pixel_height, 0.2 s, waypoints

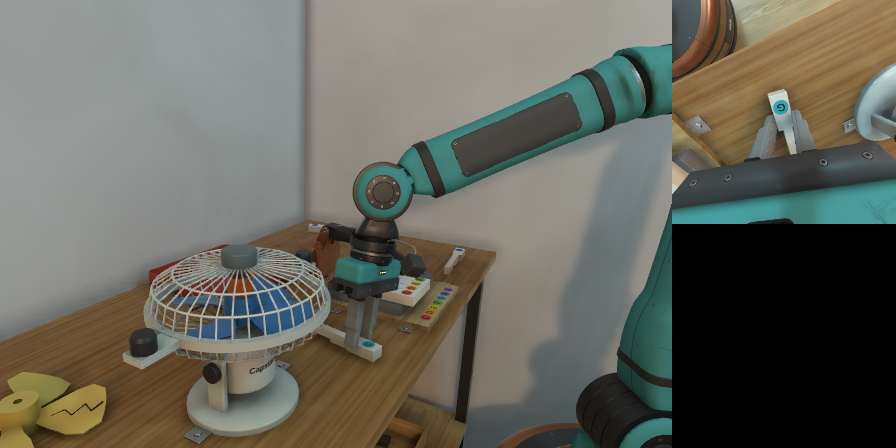R 43 349 624, -12 98 -15, -63 -20 -76, 23. Camera 373, 1 27 96, 100 -2 0

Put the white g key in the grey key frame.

R358322048500500500477
